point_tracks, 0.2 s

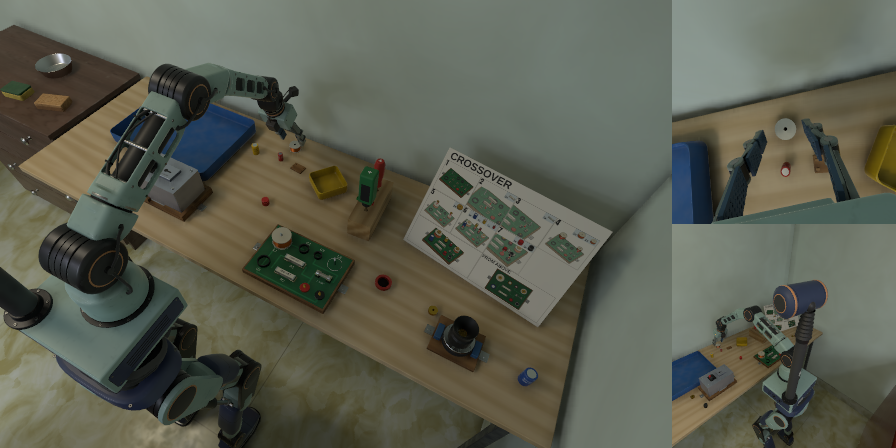R -149 -294 1403, 18 28 94, 89 36 -28, 64. Base. Camera 1010, 1 -60 -80
0: (280.2, 117.9, 1.290)
1: (280.5, 132.6, 1.415)
2: (301.8, 140.0, 1.392)
base: (0.000, 0.000, 0.000)

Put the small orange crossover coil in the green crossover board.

0: (281.3, 121.2, 1.304)
1: (281.4, 135.5, 1.428)
2: (302.6, 142.9, 1.405)
